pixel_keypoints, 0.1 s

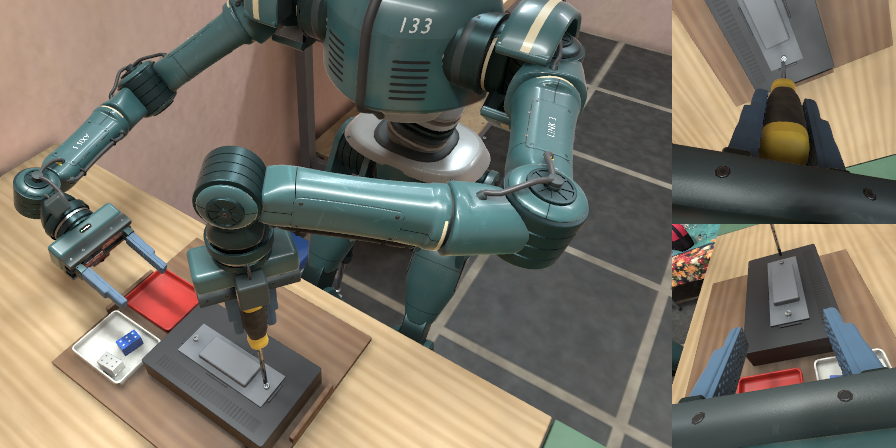R -289 85 806, 77 63 -9, -56 61 -57, 66. L -99 112 658, -1 70 71, 94 -23 24, 29. Base. Camera 773, 0 -69 -72

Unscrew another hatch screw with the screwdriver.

R245508500 L408539500427639490411636510 B500500500
